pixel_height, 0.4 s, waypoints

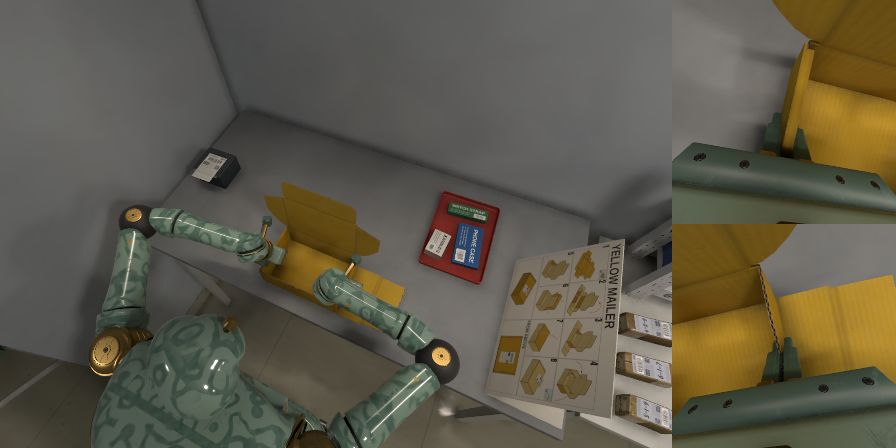R -4 998 382, 19 90 38, 90 0 -43, 2. L -226 1000 489, 16 92 35, 91 0 -42, 9. Base. Camera 1029, -3 86 51, 100 4 0

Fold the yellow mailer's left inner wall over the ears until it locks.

R346282051499500499528 L278254019500500499495 B500500500
